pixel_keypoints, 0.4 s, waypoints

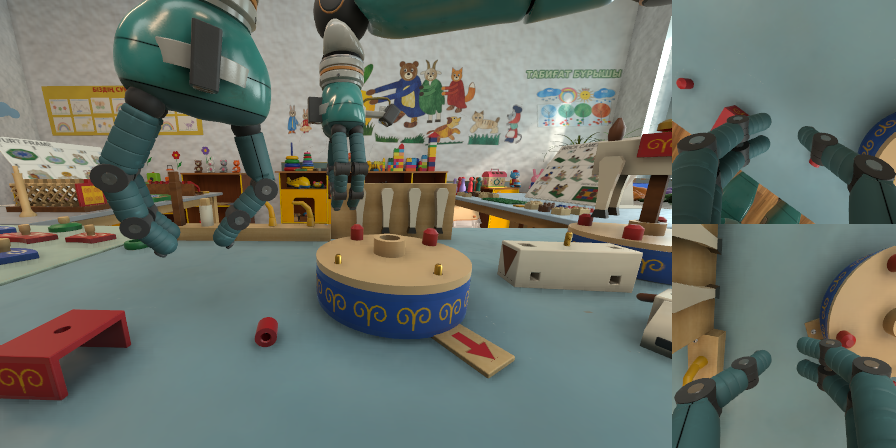R 8 -39 353, 0 98 21, 24 20 -95, 22, tips 0 -20 145, 12 20 146, -12 19 146. L -114 5 195, -21 93 29, 86 3 52, 24, tips 0 21 145, 12 -19 146, -12 -20 147. Base. Head 6 12. Camera 127, 0 -98 -21

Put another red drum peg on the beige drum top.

R504329501502457495508461508t500500500i500500500m500500500 L416295477445555369396547508t500500500i500501500m500500500 B500500500 E499500
